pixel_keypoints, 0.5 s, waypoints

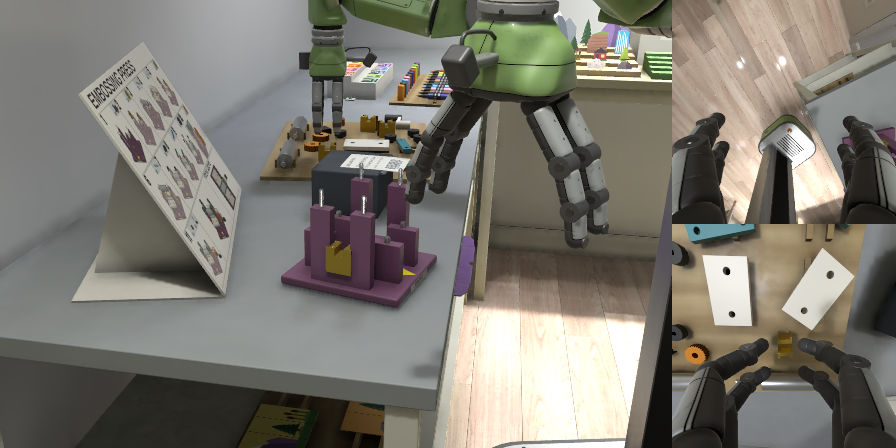R -15 -192 1443, 0 93 36, -3 36 -93, 31, tips 19 -24 147, 18 23 146, -18 24 147, -18 -24 147. L 136 -17 623, 0 93 36, -75 -24 62, 126, tips 18 74 147, 18 -74 147, -18 -74 147, -18 74 147. Base. Camera 1229, 0 -93 -36

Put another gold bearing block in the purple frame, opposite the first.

R491283508492370510491382506t500499500i500500500m500500500r500500500 L675248500 B500500500
